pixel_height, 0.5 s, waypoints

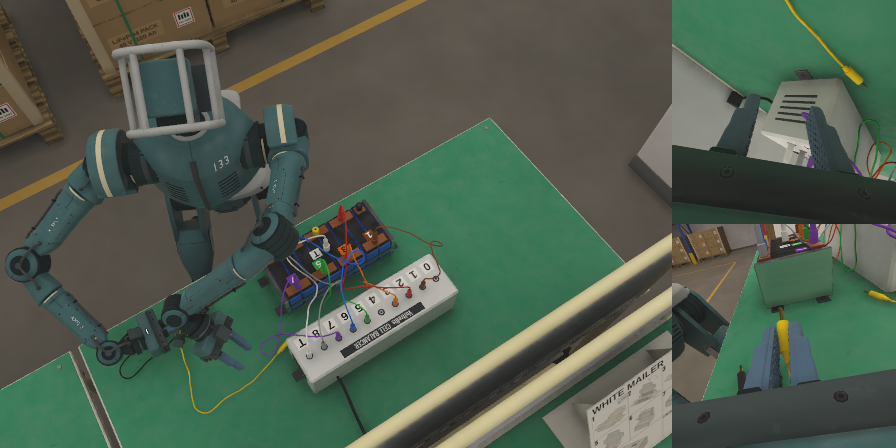R -451 1536 543, 87 12 48, 49 -3 -87, 10. L -293 1491 425, 63 71 -31, 25 20 95, 44. Base. Camera 1617, -4 88 47, 100 4 0

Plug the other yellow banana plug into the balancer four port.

R179304099504503495490 L270346047523441478500 B500500500
